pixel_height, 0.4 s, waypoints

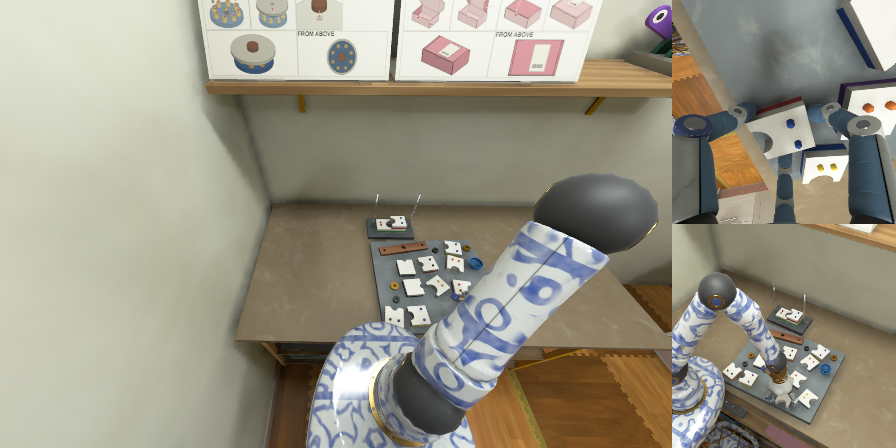R 439 737 253, 6 100 6, 68 -8 72, 62, tips 0 -42 146, 31 18 145, -34 21 146. Base. Camera 777, 0 75 66, 100 0 0

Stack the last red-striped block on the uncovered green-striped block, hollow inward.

R476311071501500499483t500509499i497498499m506492499 B500500500
